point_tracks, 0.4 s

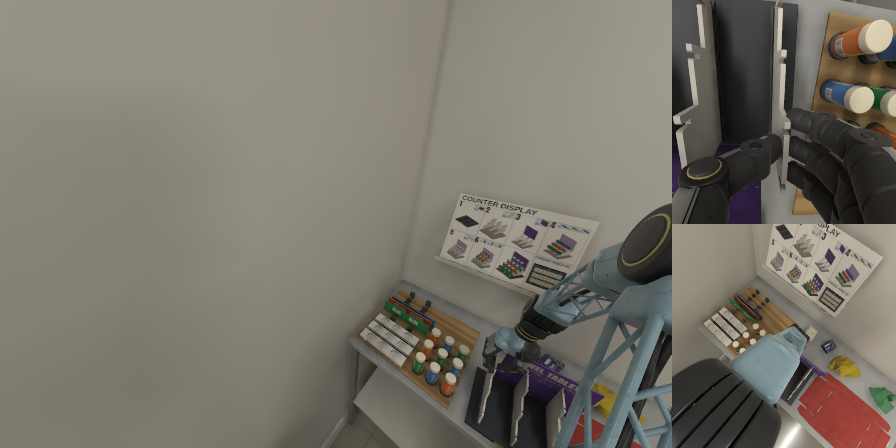R 570 496 794, -14 85 51, -77 -42 49, 0, tips 0 -12 176, 30 10 177, 0 10 178, -30 10 178. Base. Camera 952, 0 -89 -46
0: (514.2, 343.5, 0.733)
1: (498.8, 365.0, 0.790)
2: (492.5, 360.9, 0.799)
3: (0.000, -0.012, 0.176)
4: (0.030, 0.010, 0.177)
5: (0.000, 0.010, 0.178)
6: (-0.030, 0.010, 0.178)
base: (0.000, 0.000, 0.000)

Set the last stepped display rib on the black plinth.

0: (513.5, 345.1, 0.734)
1: (498.4, 365.8, 0.792)
2: (492.1, 361.8, 0.802)
3: (0.000, 0.011, 0.164)
4: (0.030, 0.000, 0.173)
5: (0.000, -0.001, 0.173)
6: (-0.030, -0.001, 0.173)
